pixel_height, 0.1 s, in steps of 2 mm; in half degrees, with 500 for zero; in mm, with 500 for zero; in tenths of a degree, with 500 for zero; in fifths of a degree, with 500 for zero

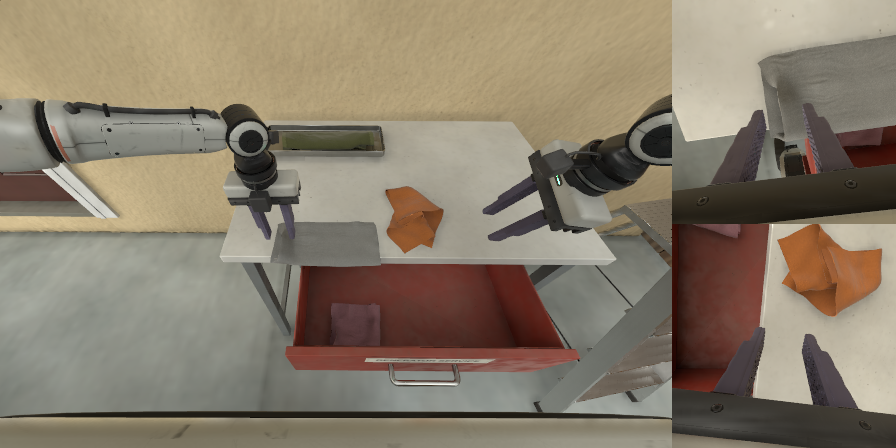R 311 396 312, -17 95 26, 3 -26 96, 45. L -129 477 348, 4 100 0, 100 -4 0, 44. Base. Head 0 52. Camera 1328, 0 79 62, 100 0 0

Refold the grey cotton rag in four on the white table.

R494222466500500500500 L279232425500500500500 B500500500 E500501
